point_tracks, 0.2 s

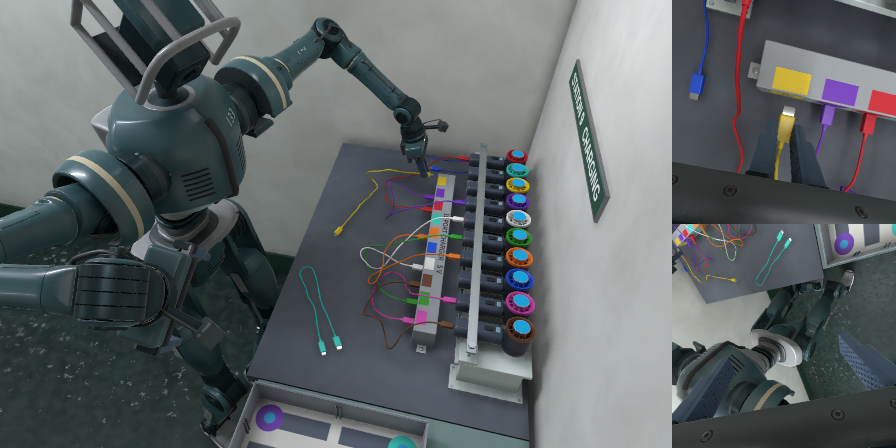R -205 101 680, 4 17 98, -29 94 -15, 110. L 267 -159 1500, 33 74 59, -24 67 -70, 14. Base. Camera 1012, -1 -72 -69
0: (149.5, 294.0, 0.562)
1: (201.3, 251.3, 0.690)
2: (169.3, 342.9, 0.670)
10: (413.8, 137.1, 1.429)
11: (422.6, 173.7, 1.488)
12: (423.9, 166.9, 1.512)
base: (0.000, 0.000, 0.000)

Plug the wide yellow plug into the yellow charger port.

0: (149.4, 294.1, 0.562)
1: (201.2, 251.3, 0.690)
2: (169.1, 343.0, 0.670)
10: (413.7, 146.6, 1.450)
11: (422.6, 180.9, 1.514)
12: (423.4, 176.9, 1.528)
